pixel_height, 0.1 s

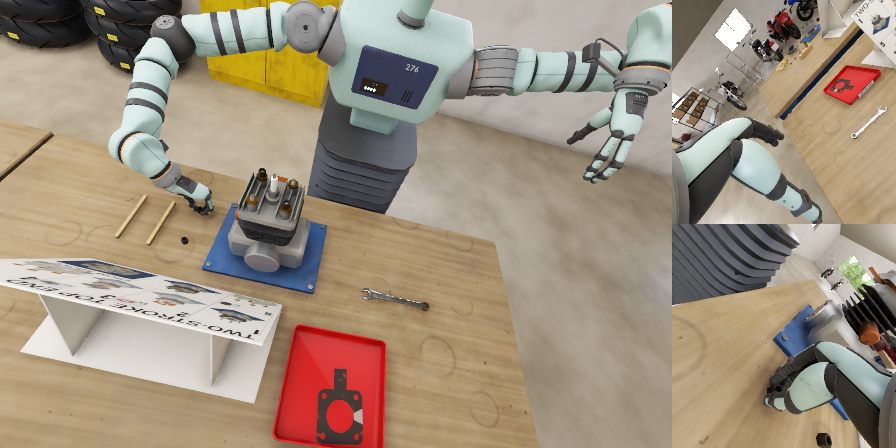R -213 652 476, -1 100 0, 99 1 -11, 8, tips 14 25 106, 21 46 106, 5 45 106. L 507 268 414, 0 100 0, 14 0 99, 81, tips 13 10 103, 18 -89 104, 3 -90 105. Base. Camera 665, 17 79 59, 98 -20 0

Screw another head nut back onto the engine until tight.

R200209012500500499492t500511497i498497498m500498498 L581156397500500500500 B500500500
